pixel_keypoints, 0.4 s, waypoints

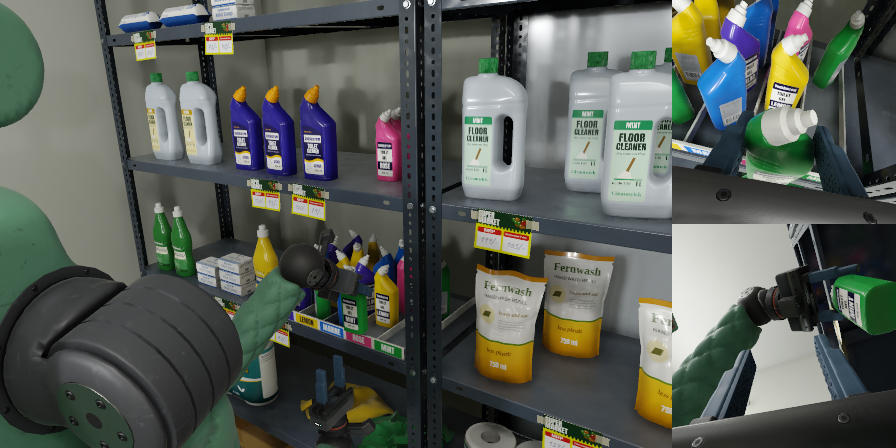R -14 312 1194, -5 -96 -29, 55 -27 79, 55. L 44 145 1237, 53 30 79, 80 13 -59, 55. Base. Camera 642, -6 -96 -29

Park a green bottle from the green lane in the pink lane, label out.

R496784500483725500502701500 L503581539541605536519596532 B500500500
